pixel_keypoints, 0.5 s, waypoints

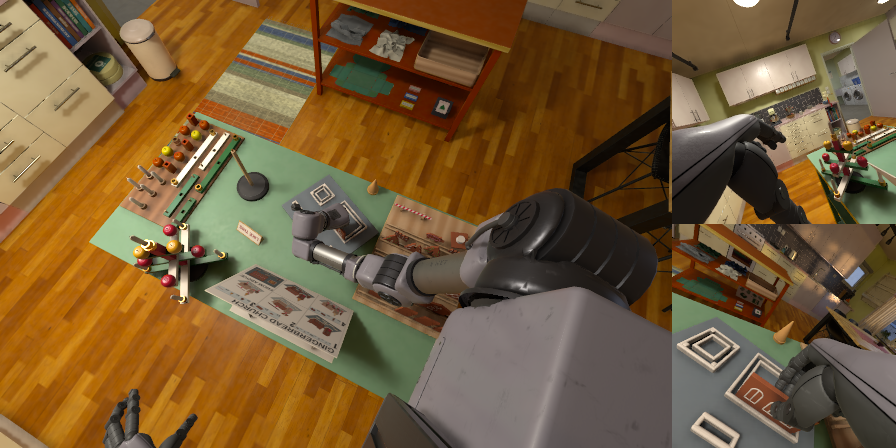R -5 -12 990, 3 32 95, 79 -59 17, 13, tips 15 32 125, 22 61 125, 5 61 125, -11 40 65, -27 38 59. L -324 346 517, -28 -17 95, 79 53 32, 96, tips 15 12 123, 26 -105 124, 5 -106 125, -16 -106 122, -40 -102 103. Base. Head -59 69. Camera 1001, 0 -36 -93

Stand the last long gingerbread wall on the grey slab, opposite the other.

R496471478493496480502484482t500501500i500500500m500500500r500500500l500500500 L300867499 B500500500 E500500
